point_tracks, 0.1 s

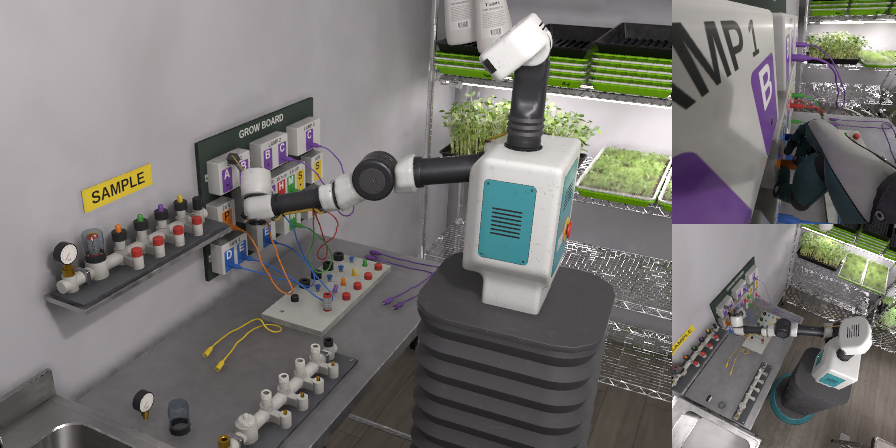R -226 -26 1923, -47 58 66, 63 -31 71, 8, tips 15 31 104, 18 65 108, 6 43 74, -10 40 68, -22 39 59. Base. Camera 975, 0 -92 -40
0: (269.0, 185.6, 1.844)
1: (247.2, 214.9, 1.913)
2: (254.6, 211.7, 1.933)
3: (0.015, 0.031, 0.104)
4: (0.018, 0.065, 0.108)
5: (0.006, 0.043, 0.074)
6: (-0.010, 0.040, 0.068)
7: (-0.022, 0.039, 0.059)
base: (0.000, 0.000, 0.000)

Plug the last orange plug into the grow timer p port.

0: (269.5, 183.8, 1.838)
1: (246.6, 213.4, 1.905)
2: (255.8, 209.5, 1.930)
3: (0.023, 0.024, 0.108)
4: (0.017, 0.064, 0.107)
5: (0.006, 0.044, 0.074)
6: (-0.010, 0.040, 0.069)
7: (-0.021, 0.039, 0.058)
